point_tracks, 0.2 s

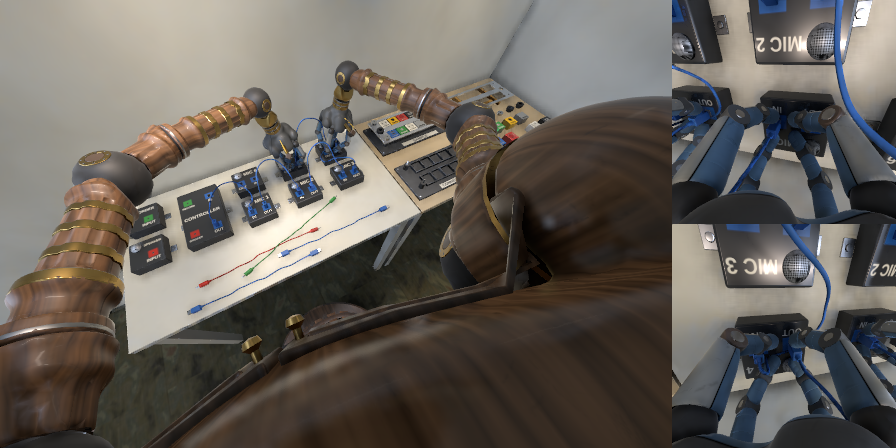R -25 -333 962, -22 54 81, -93 -36 -2, 30, tips 0 -24 178, 25 -2 178, -2 25 178, -23 1 177. L -177 -263 928, 21 35 91, -30 91 -28, 27, tips 0 21 177, 25 2 179, -2 -25 179, -22 0 178. Base. Camera 758, 0 -47 -88
0: (335.4, 120.0, 0.865)
1: (334.6, 147.5, 0.963)
2: (323.7, 143.3, 0.962)
3: (0.000, -0.024, 0.178)
4: (0.025, -0.002, 0.178)
5: (-0.002, 0.025, 0.178)
6: (-0.023, 0.001, 0.177)
10: (279.8, 139.6, 0.819)
11: (290.4, 164.3, 0.922)
12: (294.3, 154.9, 0.935)
13: (0.000, 0.021, 0.177)
14: (0.025, 0.002, 0.179)
15: (-0.002, -0.025, 0.179)
16: (-0.022, 0.000, 0.178)
base: (0.000, 0.000, 0.000)

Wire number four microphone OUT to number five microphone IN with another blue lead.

0: (334.2, 120.0, 0.863)
1: (335.7, 147.5, 0.963)
2: (323.6, 143.3, 0.964)
3: (0.000, -0.027, 0.179)
4: (0.030, 0.001, 0.180)
5: (0.002, 0.029, 0.179)
6: (-0.036, -0.001, 0.181)
10: (280.6, 138.9, 0.819)
11: (288.9, 165.8, 0.918)
12: (294.1, 154.3, 0.938)
13: (0.000, 0.031, 0.179)
14: (0.029, 0.000, 0.179)
15: (0.001, -0.029, 0.179)
16: (-0.028, 0.000, 0.179)
